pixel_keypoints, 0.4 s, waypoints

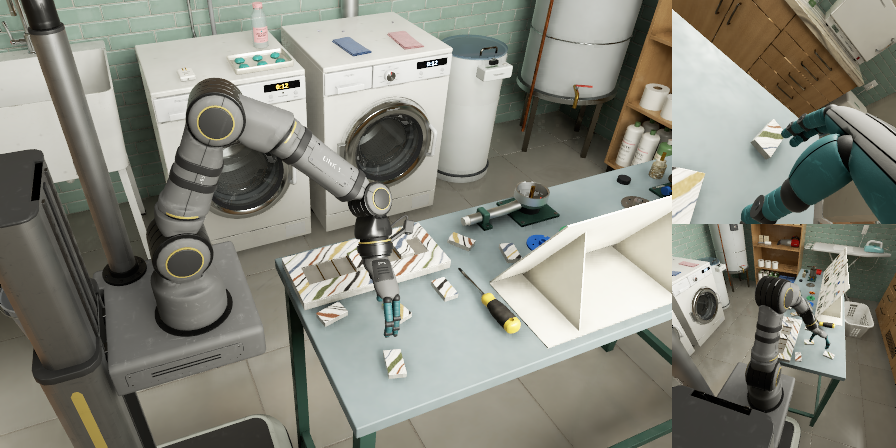R 93 168 1026, 0 79 61, 19 60 -78, 77, tips 13 -5 104, 18 84 105, 3 84 106. Base. Camera 823, -1 -79 -61

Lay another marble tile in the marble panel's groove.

R563610450553651456564714451t500500500i500500500m500501499 B500500500
